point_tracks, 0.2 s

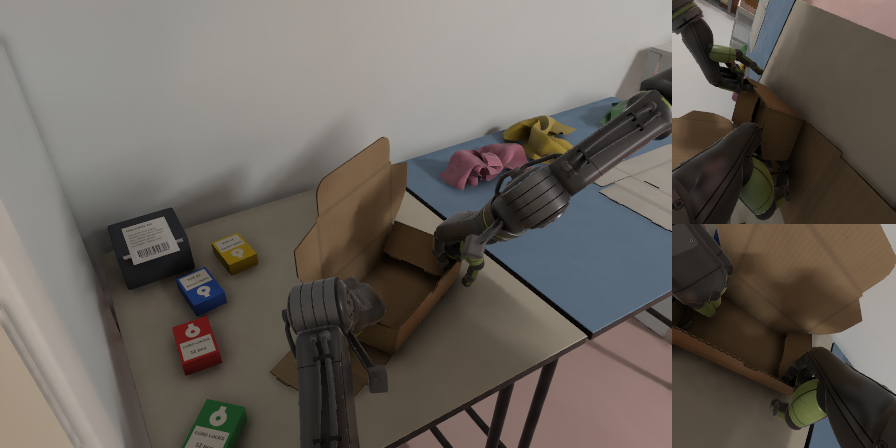R 198 81 844, 12 77 63, -67 -41 62, 11, tips 16 29 124, 16 67 125, 6 43 71, -10 41 62, -21 39 56. L 15 171 803, -28 53 80, -76 39 -53, 0, tips 10 -33 109, 20 -46 105, 7 -46 63, -10 -44 55, -22 -42 51. Base. Camera 616, -3 -81 -59
0: (458.3, 215.6, 0.769)
1: (464.2, 277.1, 0.835)
2: (448.5, 268.1, 0.854)
3: (0.016, 0.029, 0.124)
4: (0.016, 0.067, 0.125)
5: (0.006, 0.043, 0.071)
6: (-0.010, 0.041, 0.062)
7: (-0.021, 0.039, 0.056)
10: (371.0, 302.0, 0.707)
11: (340.0, 336.8, 0.798)
12: (349.6, 330.3, 0.809)
13: (0.010, -0.033, 0.109)
14: (0.020, -0.046, 0.105)
15: (0.007, -0.046, 0.063)
16: (-0.010, -0.044, 0.055)
17: (-0.022, -0.042, 0.051)
base: (0.000, 0.000, 0.000)

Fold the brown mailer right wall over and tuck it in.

0: (458.2, 215.7, 0.769)
1: (466.5, 278.6, 0.832)
2: (446.1, 266.9, 0.858)
3: (0.015, 0.023, 0.124)
4: (0.014, 0.074, 0.126)
5: (0.006, 0.044, 0.075)
6: (-0.010, 0.041, 0.066)
7: (-0.021, 0.039, 0.059)
10: (371.0, 304.2, 0.710)
11: (341.2, 339.3, 0.801)
12: (350.8, 332.8, 0.811)
13: (0.018, -0.055, 0.094)
14: (0.023, -0.034, 0.096)
15: (0.006, -0.045, 0.063)
16: (-0.010, -0.043, 0.055)
17: (-0.021, -0.041, 0.051)
